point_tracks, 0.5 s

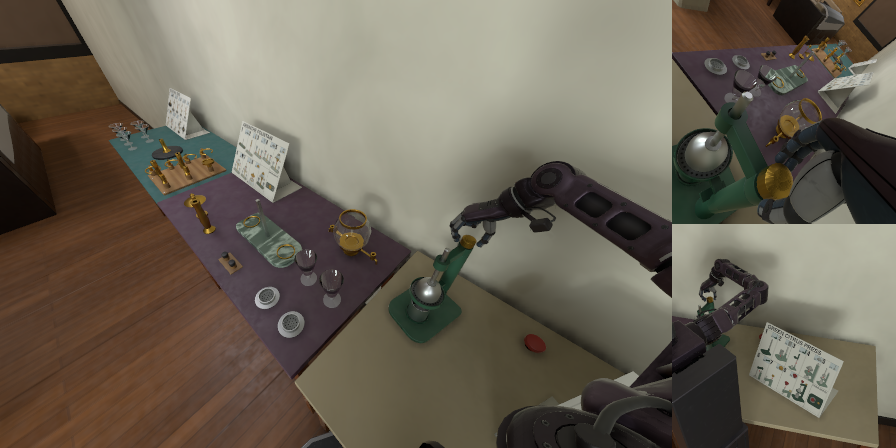R 321 38 569, 8 76 65, -85 -29 44, 36, tips 13 15 105, 19 64 105, 6 63 105, -8 34 56, -18 33 50. Base. Head -14 43. Camera 713, 0 -73 -68
0: (484.2, 197.6, 0.491)
1: (480.6, 242.3, 0.557)
2: (455.3, 235.0, 0.581)
3: (0.013, 0.015, 0.105)
4: (0.019, 0.064, 0.105)
5: (0.006, 0.063, 0.105)
6: (-0.008, 0.034, 0.056)
7: (-0.018, 0.033, 0.050)
base: (0.000, 0.000, 0.000)
head: (-0.250, 0.750)

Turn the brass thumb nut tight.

0: (483.9, 198.2, 0.489)
1: (479.9, 239.7, 0.563)
2: (454.7, 237.3, 0.575)
6: (-0.008, 0.034, 0.055)
